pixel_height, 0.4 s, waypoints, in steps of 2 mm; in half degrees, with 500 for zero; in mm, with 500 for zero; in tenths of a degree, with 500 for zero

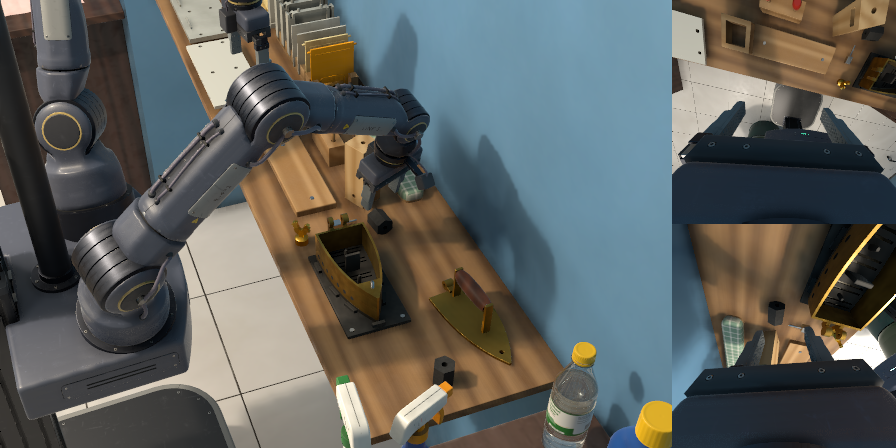R 73 1084 1315, -13 95 27, -76 8 -65, 58. L -169 915 1499, 0 100 0, 48 0 -88, 110. Base. Camera 2018, -1 66 75, 100 1 0

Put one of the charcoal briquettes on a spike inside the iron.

R380196453548513543499 L248061552 B500500500
